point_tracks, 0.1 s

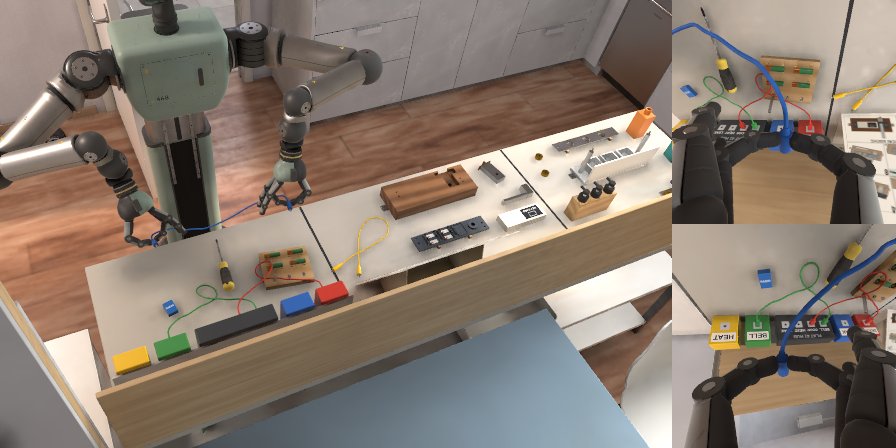R -487 50 1630, 39 88 28, 80 -47 36, 7, tips 0 -15 129, 23 78 145, 0 10 131, -23 78 145. L -138 -54 1743, -9 87 49, 96 -5 27, 7, tips 0 15 129, 23 -77 145, 0 -10 131, -23 -77 145. Base. Camera 1558, 7 -63 -77
0: (132.3, 202.0, 1.597)
1: (149.2, 244.1, 1.625)
2: (158.5, 239.2, 1.635)
3: (0.000, -0.015, 0.129)
4: (0.023, 0.078, 0.145)
5: (0.000, 0.010, 0.131)
6: (-0.023, 0.078, 0.145)
10: (289.3, 166.1, 1.684)
11: (291.7, 204.0, 1.747)
12: (282.5, 204.4, 1.739)
13: (0.000, 0.015, 0.129)
14: (0.023, -0.077, 0.145)
15: (0.000, -0.010, 0.131)
16: (-0.023, -0.077, 0.145)
base: (0.000, 0.000, 0.000)

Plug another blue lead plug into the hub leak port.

0: (133.4, 200.9, 1.598)
1: (151.4, 242.4, 1.628)
2: (158.2, 238.8, 1.635)
3: (0.000, -0.004, 0.122)
4: (0.023, 0.077, 0.145)
5: (0.000, -0.006, 0.121)
6: (-0.023, 0.077, 0.145)
10: (290.2, 165.4, 1.686)
11: (291.3, 203.4, 1.747)
12: (284.4, 203.7, 1.742)
13: (0.000, 0.004, 0.122)
15: (0.000, 0.006, 0.121)
base: (0.000, 0.001, 0.000)
